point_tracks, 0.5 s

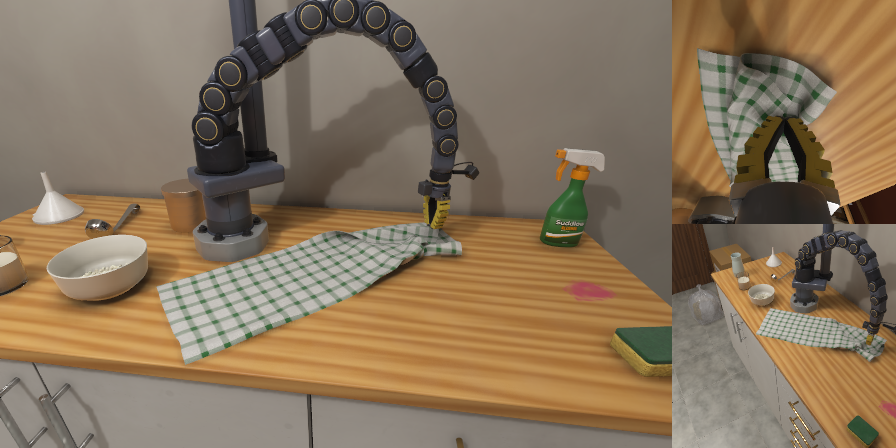R 222 -8 781, -1 90 43, 36 41 -84, 0. Camera 1297, 0 -90 -43
0: (440.3, 167.9, 0.729)
1: (430.3, 217.6, 0.790)
2: (435.6, 221.1, 0.773)

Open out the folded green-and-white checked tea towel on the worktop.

0: (442.1, 164.3, 0.722)
1: (431.9, 214.7, 0.782)
2: (437.3, 218.2, 0.766)
